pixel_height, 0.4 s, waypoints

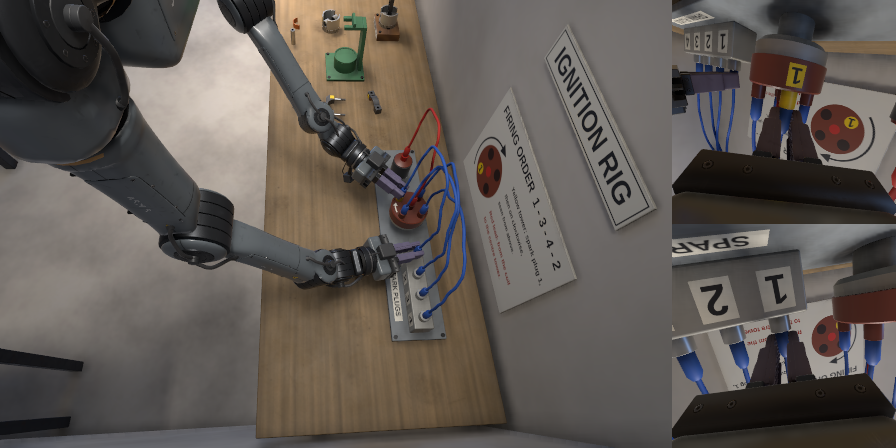R 242 821 326, 94 19 28, -29 0 96, 14. L 211 795 480, 79 20 -57, 58 1 81, 14. Base. Camera 925, 5 90 43, 100 -6 0

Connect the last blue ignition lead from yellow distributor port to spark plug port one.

R415250104500500500514 L400190130500500500514 B500500500
